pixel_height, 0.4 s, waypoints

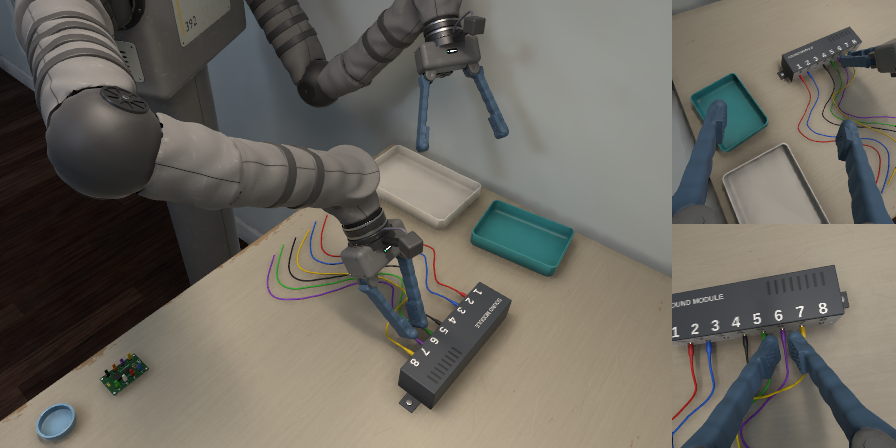R 115 669 485, 42 83 -36, -66 0 -75, 10. L 211 508 748, 18 73 -66, -98 5 -21, 124. Camera 718, 0 69 73, 100 0 0

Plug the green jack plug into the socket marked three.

R421323029499501499500 L461137210
